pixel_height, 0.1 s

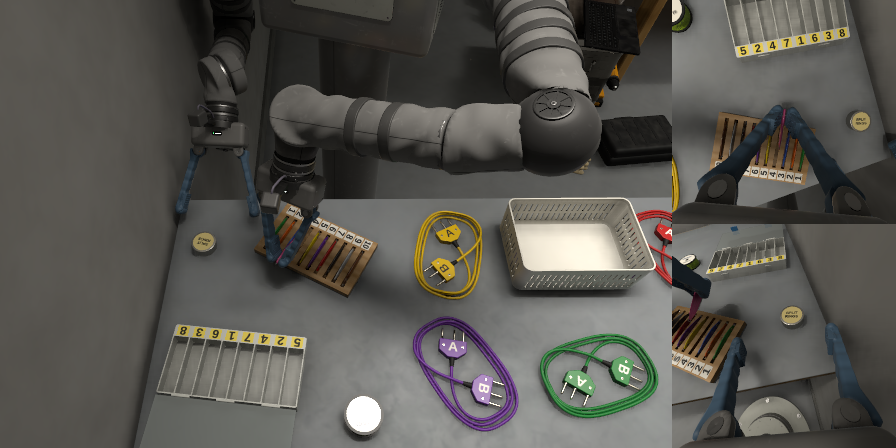R -223 783 563, -4 59 -80, -100 1 6, 124. L -94 745 440, -18 91 -37, -89 1 45, 5. Camera 818, 0 83 56, 100 0 0

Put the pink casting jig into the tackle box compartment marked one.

R217209035 L262273099491487502501
